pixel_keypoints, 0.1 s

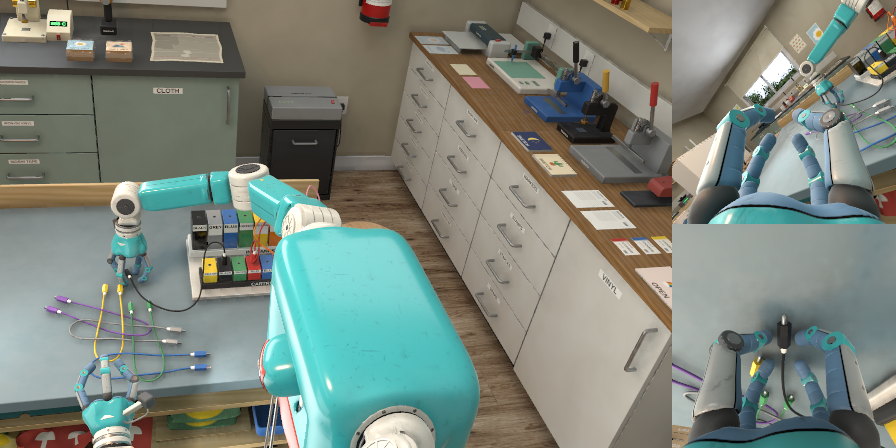R -510 130 1669, -11 87 48, 97 20 -13, 39, tips 0 -26 123, 25 0 122, 0 26 123, -25 0 123. L -413 257 1205, -28 -76 59, 94 -9 33, 30, tips 0 22 123, 22 0 123, 0 -22 123, -22 0 123. Base. Camera 1123, 12 -82 -56

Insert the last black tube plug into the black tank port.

R294515501283574501307582500t500500500i501500501m500501500r499500500 L276806500t500500500i499500500m500501500r501500500 B500500500
